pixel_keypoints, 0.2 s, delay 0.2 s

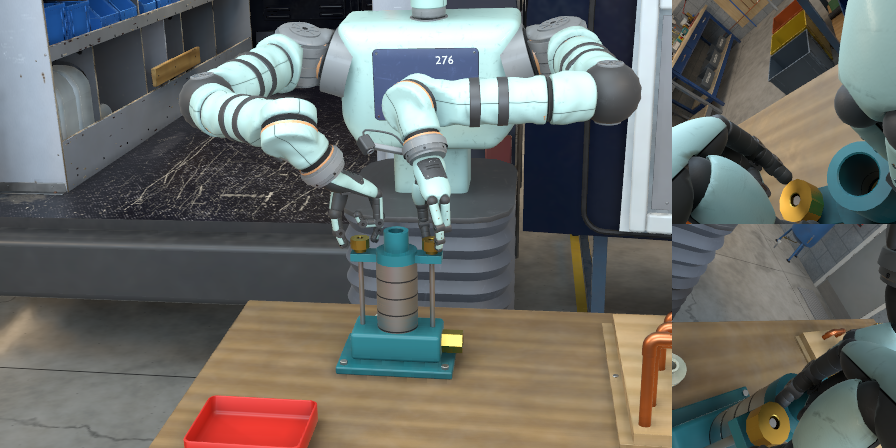R 34 20 1431, 5 95 32, 95 -14 27, 21, tips 13 15 105, 13 63 105, 6 36 62. L 137 21 1411, 4 95 32, -29 -29 91, 20, tips 13 -17 104, 12 -63 105, 5 -36 62. Base. Camera 673, -4 -95 -32

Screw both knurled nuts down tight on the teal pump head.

R520400500512521501533517499t500506500i500495500m500500499 L592399500590516498599526503t500496500i500505500m500500500 B500500500
